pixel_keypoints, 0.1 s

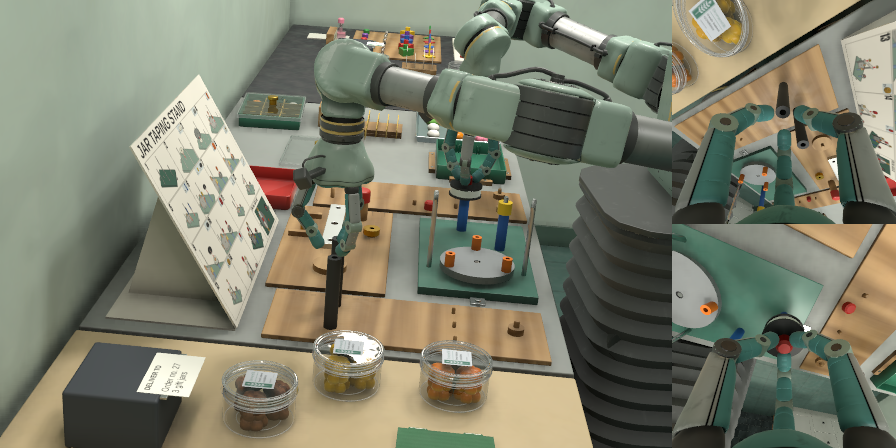R 232 -87 1742, -6 92 38, 25 -35 90, 16, tips 0 -15 146, 13 8 146, -15 9 146. L -2 23 1372, -6 93 38, -100 -7 3, 28, tips 0 22 146, 19 -11 146, -19 -11 146. Base. Camera 1462, 6 -92 -38

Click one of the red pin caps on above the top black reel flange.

R636328500627431499630420501t500498499i502501499m499500499 L503400500480520500517524500t500500500i500500500m500500500 B500500500
